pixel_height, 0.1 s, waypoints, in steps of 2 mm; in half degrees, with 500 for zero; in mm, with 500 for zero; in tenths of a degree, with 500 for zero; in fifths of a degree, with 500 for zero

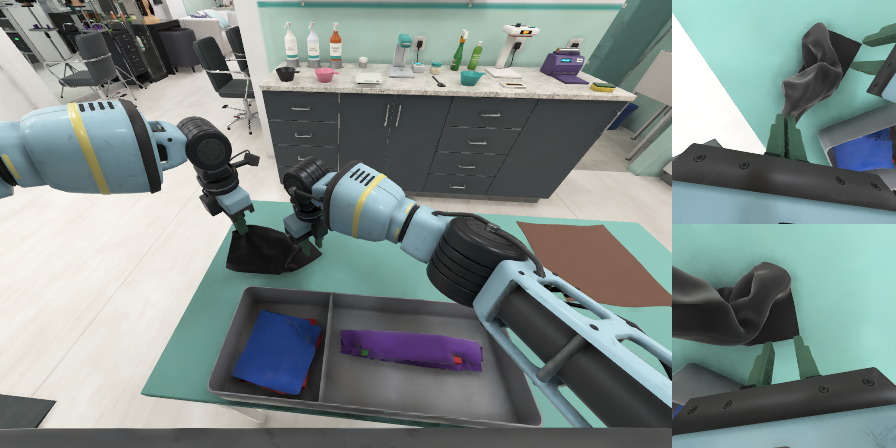R -60 481 385, -2 100 1, 76 1 65, 28. L -218 400 378, 1 100 3, 72 1 -69, 2. Base. Head 0 46. Camera 1348, 0 72 70, 100 0 0

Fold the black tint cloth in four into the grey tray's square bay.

R311247432500503499500 L240226474500501500501 B500501500 E498500
